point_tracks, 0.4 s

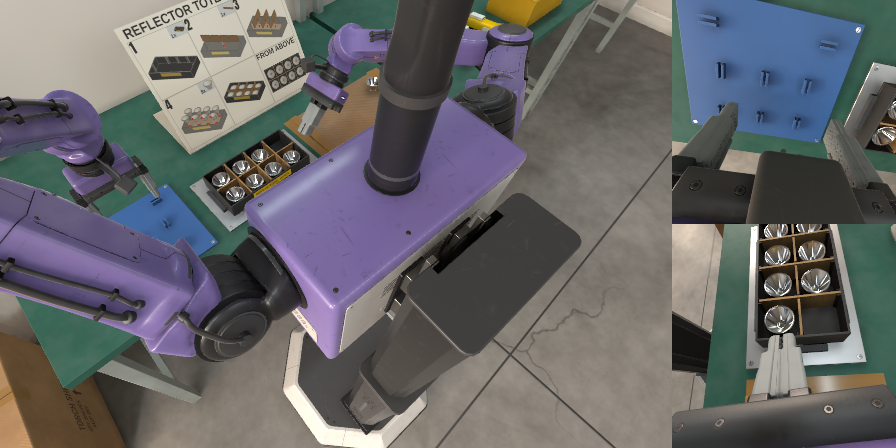R -73 -229 896, -49 81 32, -74 -58 33, 2. L -401 -38 715, -3 52 86, 73 -57 37, 94. Base. Camera 726, 3 -52 -86
0: (328.9, 82.2, 0.857)
1: (308.2, 130.7, 0.893)
2: (301.6, 126.1, 0.900)
10: (94.5, 162.5, 0.612)
11: (154.1, 187.4, 0.736)
12: (98.8, 220.0, 0.694)
base: (0.000, 0.000, 0.000)

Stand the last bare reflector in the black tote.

0: (357.1, 58.3, 0.908)
1: (337.1, 105.5, 0.942)
2: (329.5, 100.7, 0.951)
10: (94.6, 162.4, 0.612)
11: (154.1, 187.3, 0.736)
12: (98.7, 220.0, 0.694)
